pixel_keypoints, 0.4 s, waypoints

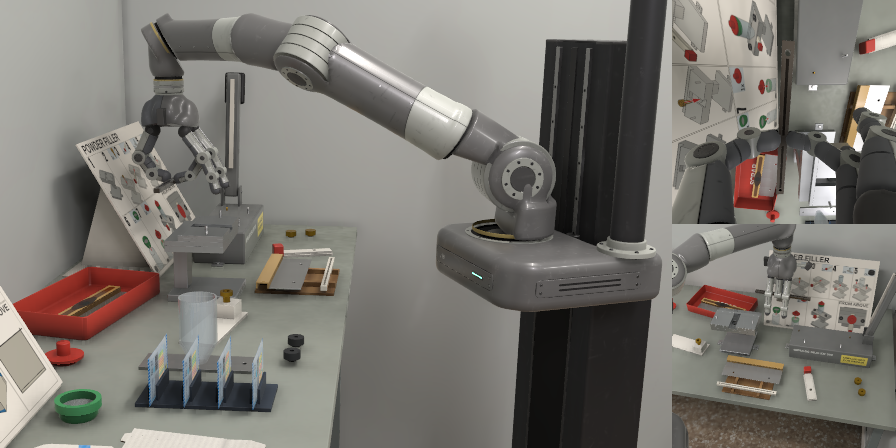R -327 -86 1758, 0 98 22, 99 2 -11, 5, tips 0 -16 157, 30 98 175, 0 13 160, -30 95 176. Base. Camera 493, 2 -98 -22

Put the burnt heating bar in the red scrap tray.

R307353445304446446314447446t500506497i500496501m500490494r500500500
